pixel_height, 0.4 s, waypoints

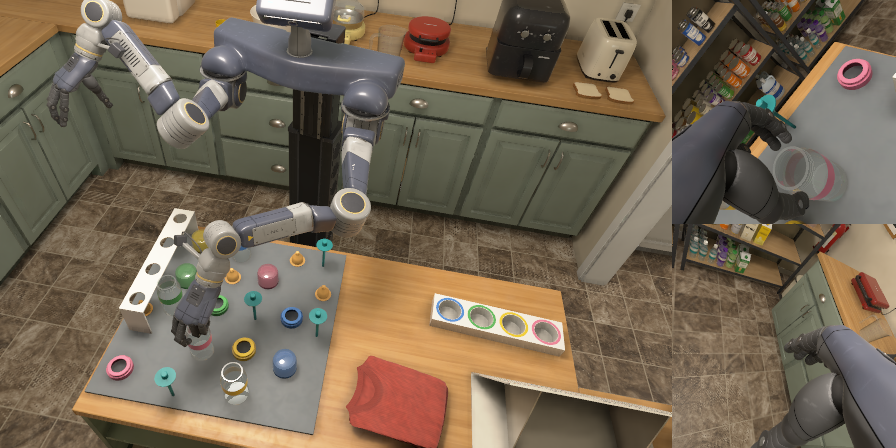R -570 709 997, 0 100 0, -71 0 -71, 96, tips 15 -12 123, 21 106 124, 4 106 125, -13 107 122, -28 104 102. L -260 986 574, 1 100 0, 50 0 87, 54, tips 15 -12 125, 24 -82 125, 7 -82 125, -10 -40 66, -21 -39 60. Base. Camera 1113, 5 73 68, 100 -7 0

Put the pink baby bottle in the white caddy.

R085111404 L196328116500501501485t500492500i500509500m500509500r500500500l500500500 B500500500
